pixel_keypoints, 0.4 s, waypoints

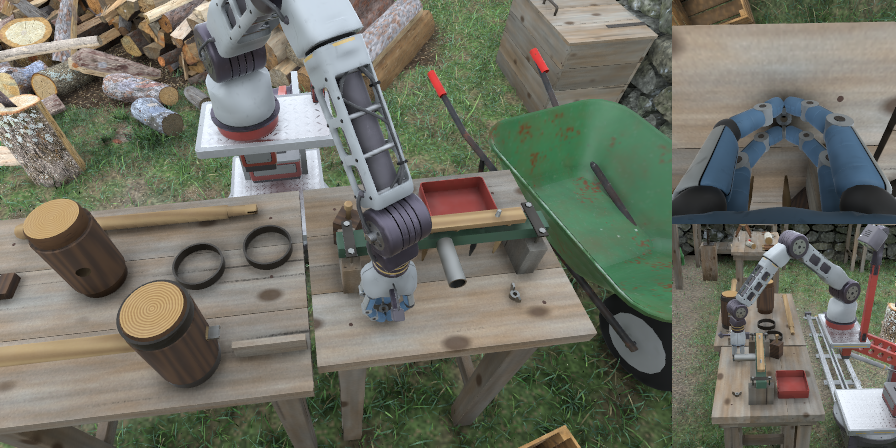R 92 157 792, 2 63 78, -99 11 -6, 0, tips 19 -7 146, 18 7 146, -18 7 147, -18 -8 146. Base. Camera 739, -3 -63 -78

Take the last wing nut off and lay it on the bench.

R552571503553621502540623502t500494499i500504499m500504499r500496499 B500500500
